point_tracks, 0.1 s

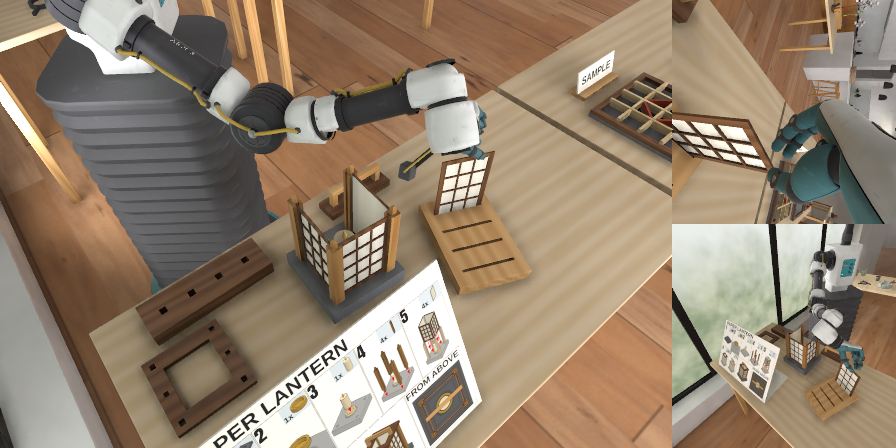R 268 -144 911, 68 33 65, -25 -73 64, 17, tips 15 31 124, 24 63 125, 6 63 125, -10 41 66, -21 39 59. Base. Camera 833, -3 -61 -79
0: (441.9, 117.8, 0.833)
1: (479.6, 154.0, 0.899)
2: (471.0, 141.8, 0.923)
3: (0.015, 0.031, 0.124)
4: (0.024, 0.063, 0.125)
5: (0.006, 0.063, 0.125)
6: (-0.010, 0.041, 0.066)
7: (-0.021, 0.039, 0.059)
base: (0.000, 0.000, 0.000)

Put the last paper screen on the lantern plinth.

0: (440.4, 128.1, 0.850)
1: (477.5, 162.8, 0.917)
2: (469.2, 150.7, 0.940)
4: (0.023, 0.062, 0.126)
6: (-0.010, 0.041, 0.065)
